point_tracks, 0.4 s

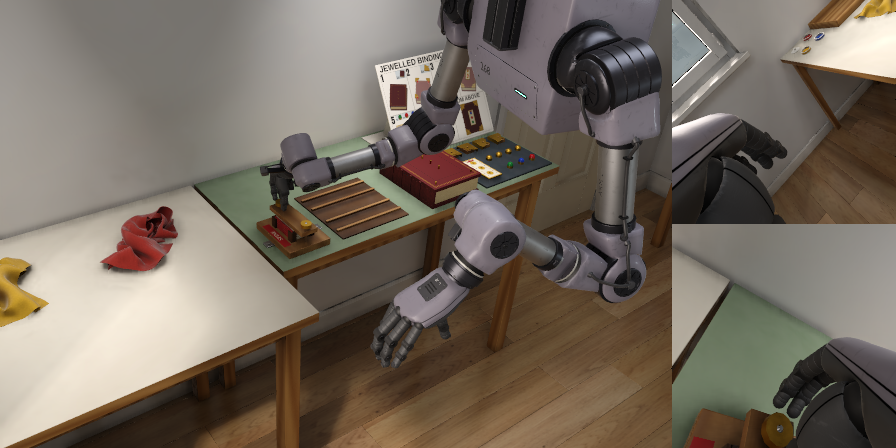R -144 -60 1824, -5 83 55, -32 -53 78, 37, tips 14 21 124, 23 73 125, 5 73 125, -11 40 64, -27 38 57. L 122 185 1120, -4 83 55, 94 -16 30, 96, tips 15 12 123, 26 -105 124, 5 -106 125, -16 -106 122, -40 -102 103. Base. Camera 1039, 4 -83 -55
0: (279.7, 158.8, 1.758)
1: (282.5, 205.4, 1.801)
2: (276.8, 194.1, 1.846)
3: (0.014, 0.021, 0.124)
4: (0.023, 0.073, 0.125)
5: (0.005, 0.073, 0.125)
6: (-0.011, 0.040, 0.064)
7: (-0.027, 0.038, 0.057)
10: (419.3, 279.8, 1.053)
11: (443.8, 331.8, 1.137)
12: (377.8, 346.9, 1.102)
13: (0.015, 0.012, 0.123)
14: (0.026, -0.105, 0.124)
15: (0.005, -0.106, 0.125)
16: (-0.016, -0.106, 0.122)
17: (-0.040, -0.102, 0.103)
base: (0.000, 0.000, 0.000)

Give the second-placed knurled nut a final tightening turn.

0: (283.7, 149.9, 1.728)
1: (287.9, 197.2, 1.773)
2: (279.1, 186.6, 1.815)
3: (0.015, 0.021, 0.124)
6: (-0.011, 0.040, 0.066)
7: (-0.027, 0.038, 0.059)
